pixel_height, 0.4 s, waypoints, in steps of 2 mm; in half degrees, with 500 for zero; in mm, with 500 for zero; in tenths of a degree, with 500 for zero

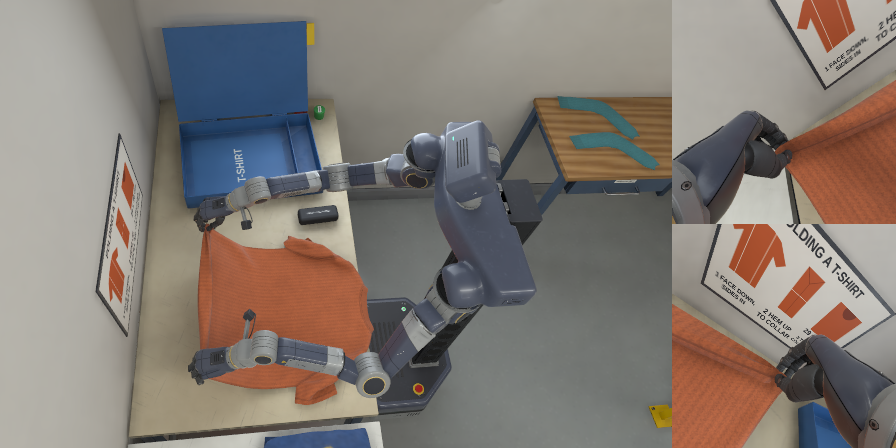R -268 1453 883, -25 97 -3, -96 -26 -11, 1, tips 17 44 122, 21 61 126, 3 59 126, -12 53 122, -28 55 109. L -218 1452 436, -26 97 -3, 96 26 11, 0, tips 16 -45 122, 20 -61 125, 4 -59 125, -12 -54 122, -28 -56 110. Base. Camera 2462, 8 84 53, 100 -10 0

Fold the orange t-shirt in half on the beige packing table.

R208232488500500500499t502523488i499481492m501491496r500500500l500500500 L206370488500500500501t502480489i500518493m501509496r500500500l500500500 B500500500
